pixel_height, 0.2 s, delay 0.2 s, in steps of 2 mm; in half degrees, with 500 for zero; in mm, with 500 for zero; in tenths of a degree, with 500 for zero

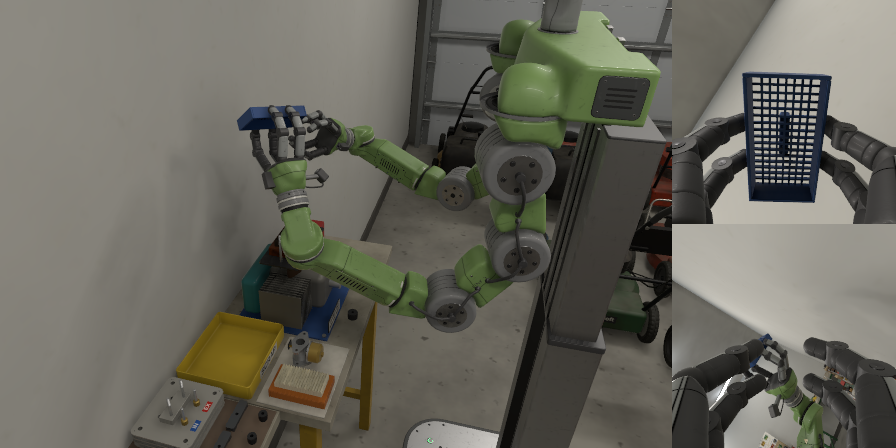R -81 462 1196, -61 -35 -71, -48 88 -2, 34, tips 18 -25 147, 18 25 147, -18 25 147, -18 -25 147. L -122 346 971, -25 -77 58, -53 61 59, 58, tips 18 37 147, 18 -37 146, -18 -37 146, -18 37 146. Base. Camera 1771, 0 51 86, 100 0 0

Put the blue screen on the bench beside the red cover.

R313162624517459461501t500500500i500500500m500500500r500500500 L279139679458516499485t500481496i500529492m500527494r500472493 B500500500
